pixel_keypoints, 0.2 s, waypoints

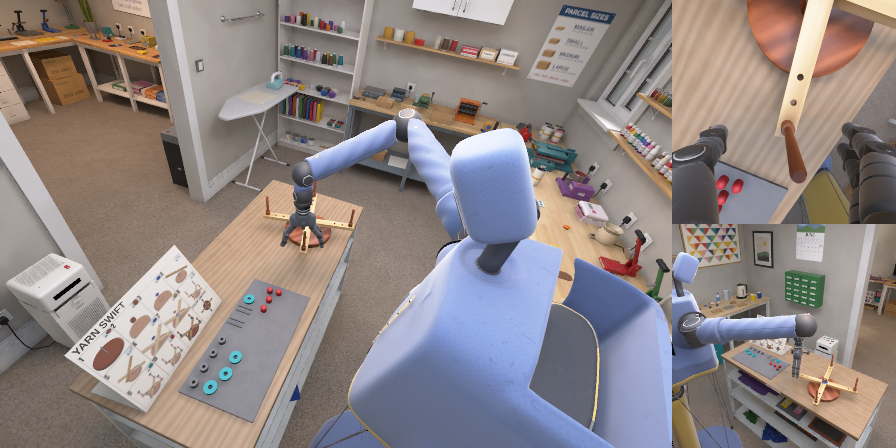R -149 80 1358, -8 74 67, 99 -2 15, 149, tips 0 -86 179, 15 86 179, -15 85 180. Base. Camera 1093, 13 -75 -65

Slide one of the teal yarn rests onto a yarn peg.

R466496500445526499486525501t500492497i500504498m500506498
